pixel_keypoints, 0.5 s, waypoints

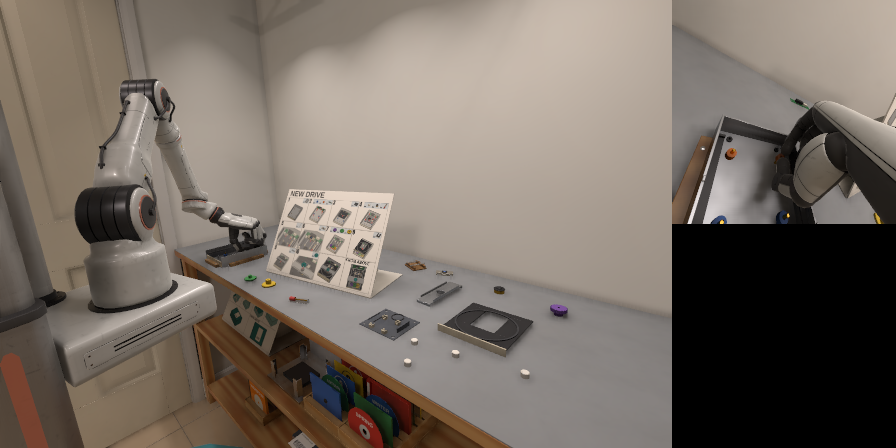R -323 109 1345, 26 92 29, 91 -33 24, 0, tips 24 51 154, 26 79 157, 9 63 94, -14 59 84, -31 58 76. Base. Camera 419, -7 -97 -23

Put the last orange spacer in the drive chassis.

R408498500414542499421537501t500497500i499506500m500500503r500499503l501498503 B500500500
